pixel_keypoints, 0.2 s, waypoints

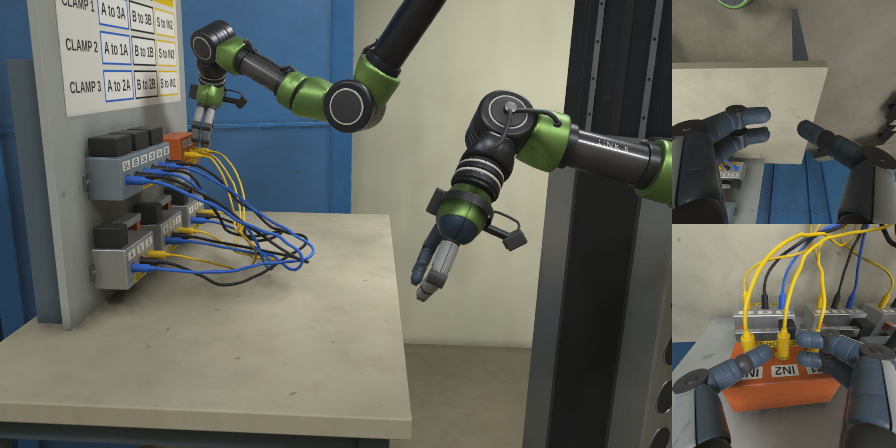R -304 -177 1354, -18 97 13, 7 15 -99, 22, tips 0 -20 129, 12 19 130, -12 19 131. L 109 89 762, -39 87 30, -18 24 -95, 26, tips 0 22 130, 12 -21 130, -12 -21 130. Base. Camera 405, 1 -97 -25

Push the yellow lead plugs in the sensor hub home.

R375306500368385503364385498t500500500i500500500m500500500 L626480500583612500584593500t500500500i500500500m500500500 B500500500
